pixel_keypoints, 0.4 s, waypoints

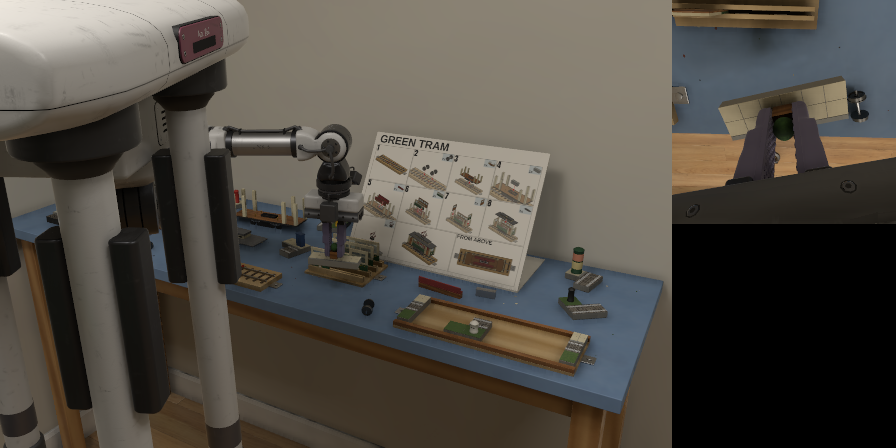R -3 53 1384, 1 93 36, 96 10 -27, 16. Base. Camera 655, -2 -93 -36

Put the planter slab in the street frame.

R511435453506523452517524457
